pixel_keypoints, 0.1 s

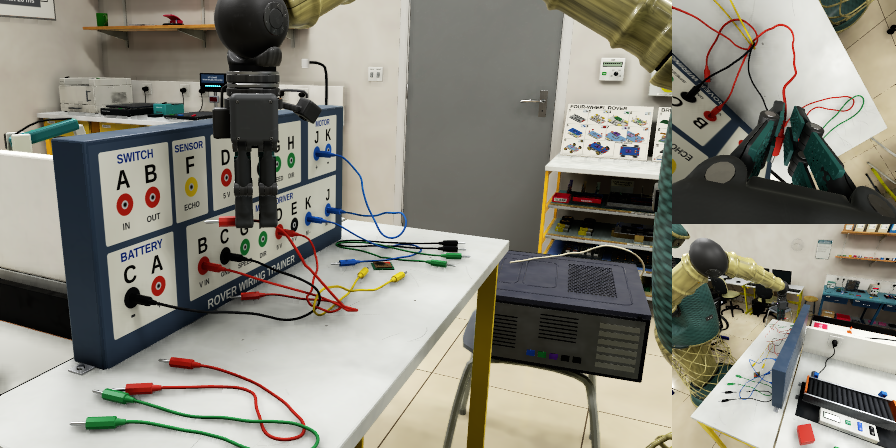R -101 -16 790, -1 97 24, 14 24 -96, 11. Camera 1233, 1 -97 -25

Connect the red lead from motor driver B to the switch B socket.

R400316492405459486399463499
